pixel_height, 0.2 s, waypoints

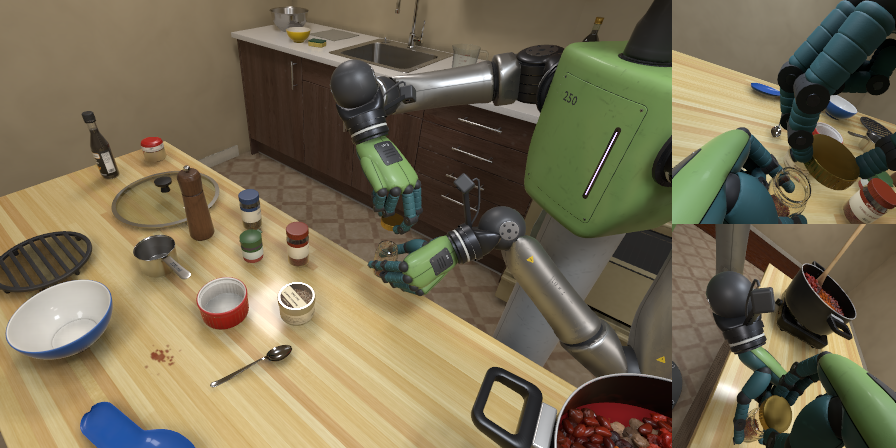R 105 389 522, 1 100 -1, 57 -1 -82, 33, tips 16 22 124, 24 70 125, 6 70 125, -10 43 56, -22 42 51. L 83 484 507, -73 51 44, 51 -1 86, 20, tips 15 -12 124, 17 -50 125, 6 -45 63, -10 -43 56, -22 -42 51. Camera 581, 1 61 79, 100 -2 0

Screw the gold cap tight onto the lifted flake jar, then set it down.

R393221189500499500486t502514497i499493499m500496499r500500500l500500500 L375262099500501501485t505462491i507534480m500500500r500500500l500500500
